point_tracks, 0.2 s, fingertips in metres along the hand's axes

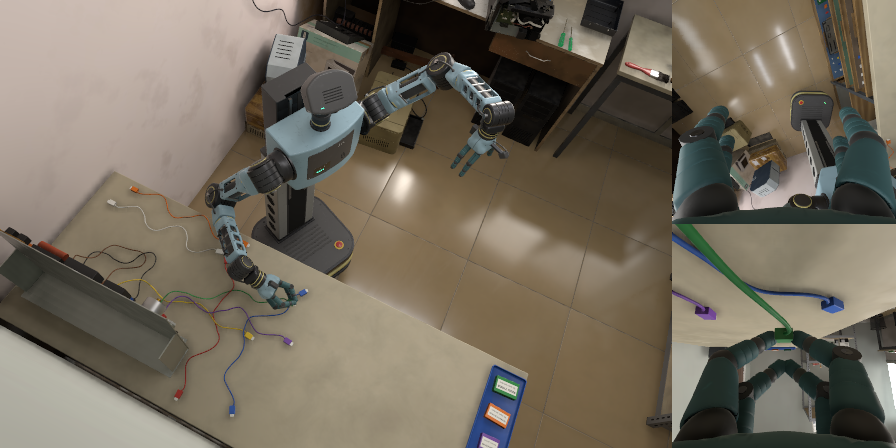R -157 268 1720, 71 56 43, 37 -81 45, 12, tips 19 -14 130, 19 14 130, -19 6 130, -19 -4 130. L 435 -208 1582, -9 46 89, -77 53 -35, 112, tips 19 66 131, 19 -66 131, -19 -66 131, -19 66 131. Base. Camera 1730, 8 -46 -89
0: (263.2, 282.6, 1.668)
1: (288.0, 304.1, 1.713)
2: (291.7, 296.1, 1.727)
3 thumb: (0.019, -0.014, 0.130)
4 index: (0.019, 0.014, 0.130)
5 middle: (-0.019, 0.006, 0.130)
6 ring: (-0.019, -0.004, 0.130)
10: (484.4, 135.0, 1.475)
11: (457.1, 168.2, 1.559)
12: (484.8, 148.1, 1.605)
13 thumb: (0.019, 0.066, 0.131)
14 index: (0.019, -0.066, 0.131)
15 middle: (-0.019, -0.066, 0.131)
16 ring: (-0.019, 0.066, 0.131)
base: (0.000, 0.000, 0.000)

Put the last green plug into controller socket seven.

0: (260.4, 280.8, 1.670)
1: (285.5, 301.6, 1.715)
2: (288.0, 296.6, 1.724)
3 thumb: (0.019, 0.004, 0.122)
4 index: (0.019, -0.014, 0.115)
5 middle: (-0.019, -0.021, 0.113)
6 ring: (-0.019, 0.023, 0.113)
